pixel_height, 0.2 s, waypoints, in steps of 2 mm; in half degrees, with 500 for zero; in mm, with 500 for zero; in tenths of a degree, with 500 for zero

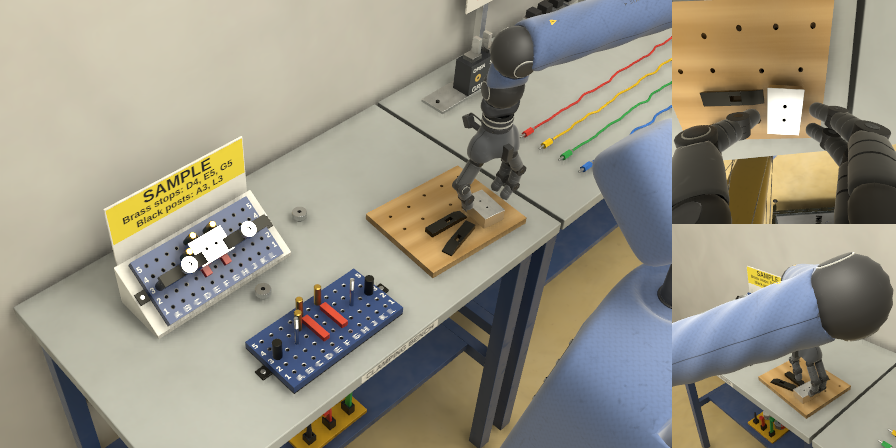R 314 1223 1352, 0 100 0, 85 0 53, 63, tips 0 -44 177, 15 43 178, -15 42 178. Base. Camera 2155, 1 70 72, 100 -1 0

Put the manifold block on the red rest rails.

R484197461500500500501t500500500i500500500m500501500 B500500500
